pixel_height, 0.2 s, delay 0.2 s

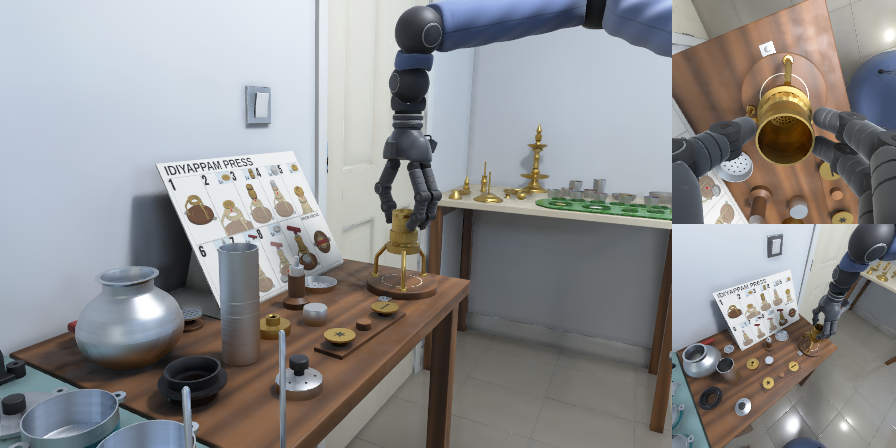R 141 203 1021, 0 100 -1, 59 0 -80, 52, tips 0 -38 176, 15 37 178, -15 37 178. Base. Camera 355, 0 21 98, 100 -1 0

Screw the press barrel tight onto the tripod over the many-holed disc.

R402216152500410500492t500504500i500495500m500495500 B500500500
